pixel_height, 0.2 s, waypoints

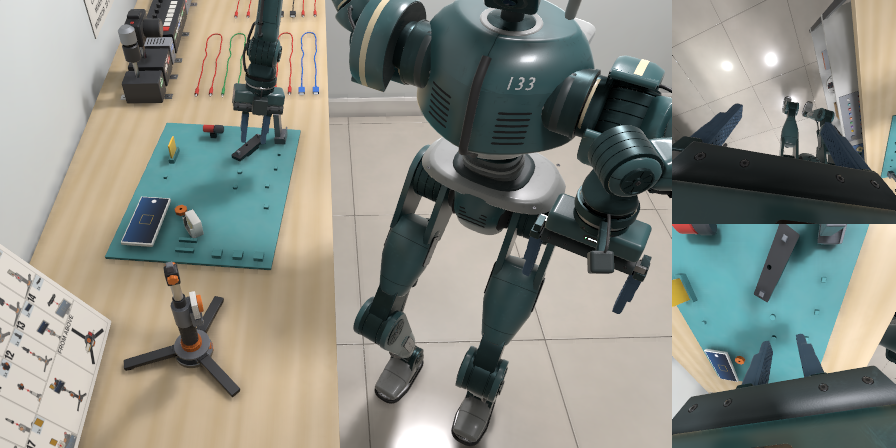R -194 915 1183, -19 96 -20, 96 22 15, 34. L 312 653 532, 0 100 0, -85 0 53, 110. Base. Camera 1025, 0 71 70, 100 0 0

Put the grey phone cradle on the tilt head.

R261118123496511490500 L573282372 B500500500
